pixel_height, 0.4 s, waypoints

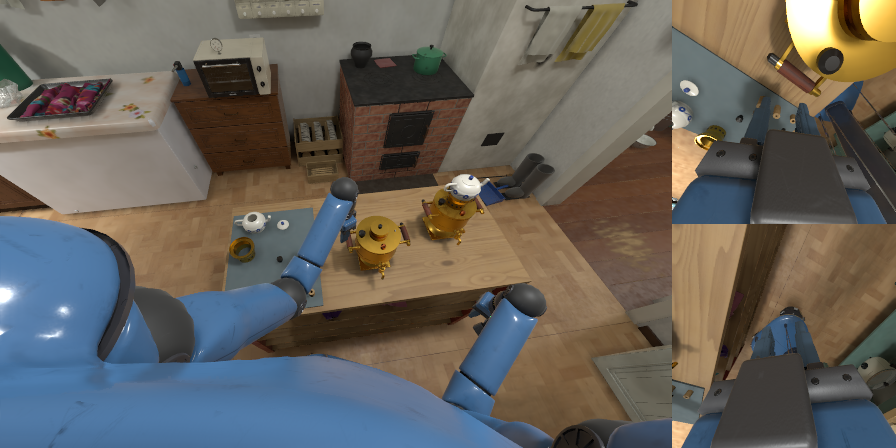R 441 777 181, 5 100 6, 70 1 -72, 32. L 15 725 454, -4 100 0, 55 2 -84, 38. Base. Head 14 56. Camera 947, 0 83 56, 100 0 0

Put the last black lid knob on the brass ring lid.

R479317170 L304242155502450505503 B500500500
